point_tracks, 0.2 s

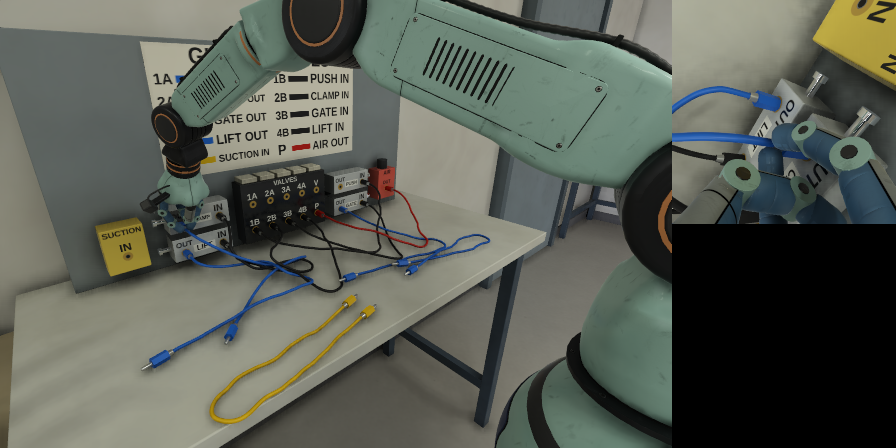R -332 1 771, -27 71 65, -57 -67 48, 17, tips 0 27 99, 10 -6 144, -9 -6 145. Base. Camera 413, -1 -93 -37
0: (182.8, 180.6, 0.693)
1: (186.5, 229.2, 0.762)
2: (180.3, 217.9, 0.780)
3: (0.000, 0.027, 0.099)
4: (0.010, -0.006, 0.144)
5: (-0.009, -0.006, 0.145)
base: (0.000, 0.000, 0.000)

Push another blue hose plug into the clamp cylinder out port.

0: (185.2, 183.4, 0.688)
1: (187.0, 229.2, 0.762)
2: (183.6, 222.9, 0.771)
4: (0.010, 0.007, 0.149)
5: (-0.001, 0.001, 0.144)
